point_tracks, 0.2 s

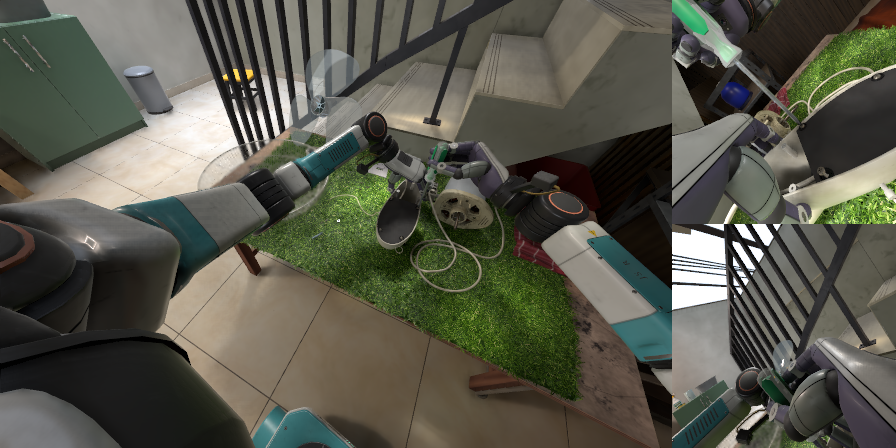R 209 -140 473, -94 -14 32, 26 -89 37, 11, tips 16 32 122, 21 60 122, 4 56 121, -13 57 119, -27 56 107. L 211 -89 657, 23 55 80, -89 -21 40, 71, tips 15 -6 122, 21 -96 121, 3 -89 123, -13 -87 119, -28 -88 105. Camera 544, 0 -64 -77
0: (500.8, 159.6, 0.435)
1: (433.4, 162.7, 0.468)
2: (434.8, 151.3, 0.479)
3: (0.016, 0.032, 0.122)
4: (0.021, 0.060, 0.122)
5: (0.004, 0.056, 0.121)
6: (-0.013, 0.057, 0.119)
7: (-0.027, 0.056, 0.107)
10: (408.3, 161.2, 0.561)
11: (391.7, 190.4, 0.675)
12: (423.4, 195.3, 0.639)
13: (0.015, -0.006, 0.122)
14: (0.021, -0.096, 0.121)
15: (0.003, -0.089, 0.123)
16: (-0.013, -0.087, 0.119)
17: (-0.028, -0.088, 0.105)

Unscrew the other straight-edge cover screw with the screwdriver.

0: (496.3, 152.6, 0.451)
1: (433.3, 163.6, 0.473)
2: (431.9, 156.0, 0.482)
3: (0.014, 0.060, 0.109)
4: (0.020, 0.045, 0.117)
5: (0.005, 0.045, 0.115)
6: (-0.012, 0.053, 0.118)
7: (-0.027, 0.056, 0.108)
10: (407.9, 161.4, 0.562)
11: (394.1, 191.0, 0.673)
12: (420.4, 194.9, 0.642)
13: (0.016, -0.020, 0.122)
14: (0.021, -0.091, 0.122)
15: (0.004, -0.081, 0.123)
16: (-0.013, -0.085, 0.120)
